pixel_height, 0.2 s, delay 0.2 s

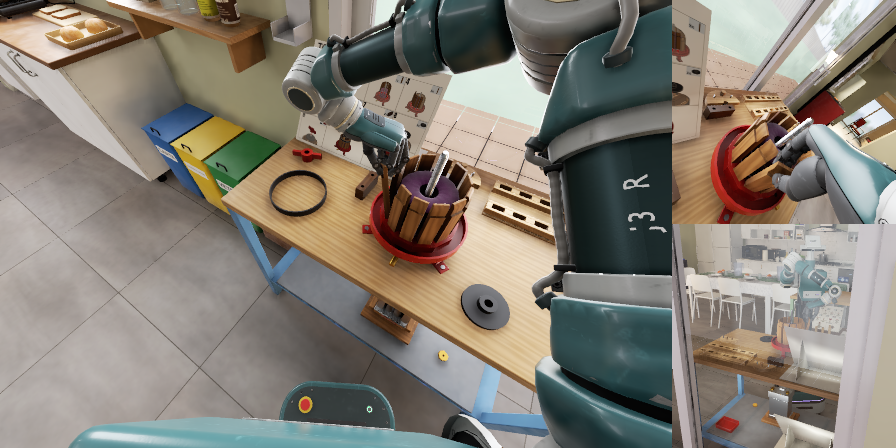R 104 367 402, 21 97 -9, 97 -22 -8, 5, tips 15 34 125, 24 54 126, 6 55 125, -10 43 56, -22 42 51. Base. Camera 573, 0 82 58, 100 0 0

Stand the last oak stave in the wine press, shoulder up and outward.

R396174201509499516495t501510497i499494498m500496498r500500500l500500500
